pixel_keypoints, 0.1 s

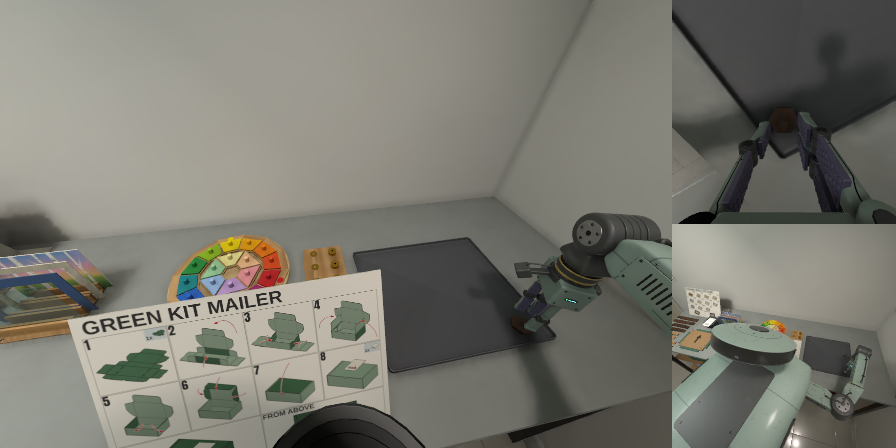R 440 206 533, 0 77 64, 39 -59 71, 34. Base. Camera 1353, 0 -77 -64

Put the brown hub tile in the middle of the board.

R720592520 B500500500
